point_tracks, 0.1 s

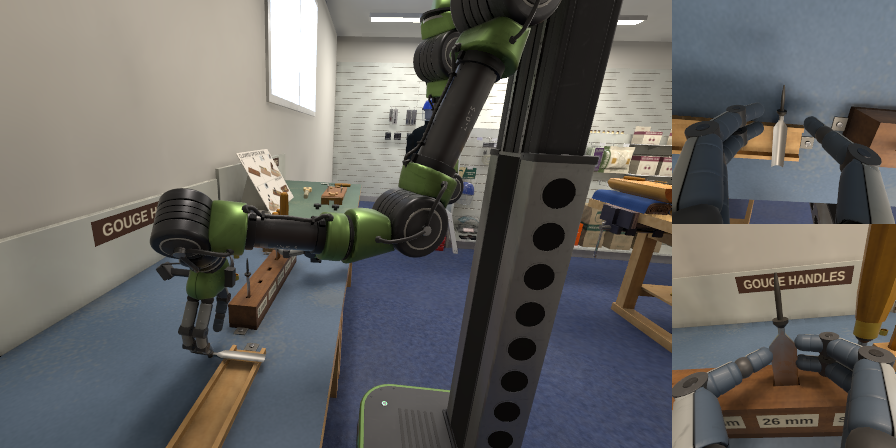R -172 59 896, -100 -4 8, 9 -28 96, 21, tips 0 -20 129, 12 19 130, -12 19 130. L -223 194 560, -12 95 28, 11 -27 96, 44, tips 0 31 146, 12 -30 147, -12 -30 147. Base. Camera 1185, 4 -96 -28
0: (316.3, 245.8, 0.887)
1: (272.1, 246.3, 0.877)
2: (276.1, 241.3, 0.916)
3: (0.000, -0.020, 0.129)
4: (0.012, 0.019, 0.130)
5: (-0.012, 0.019, 0.130)
10: (208.9, 271.2, 0.526)
11: (217.1, 322.7, 0.590)
12: (199.3, 344.6, 0.529)
13: (0.000, 0.031, 0.146)
14: (0.012, -0.030, 0.147)
15: (-0.012, -0.030, 0.147)
base: (0.000, 0.000, 0.000)

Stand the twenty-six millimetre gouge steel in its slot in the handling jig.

0: (316.2, 248.3, 0.889)
1: (272.9, 247.9, 0.886)
2: (275.4, 244.6, 0.911)
3: (0.000, -0.013, 0.126)
4: (0.012, 0.013, 0.128)
5: (-0.012, 0.013, 0.128)
10: (209.0, 271.2, 0.526)
11: (217.2, 322.7, 0.590)
12: (199.4, 344.6, 0.529)
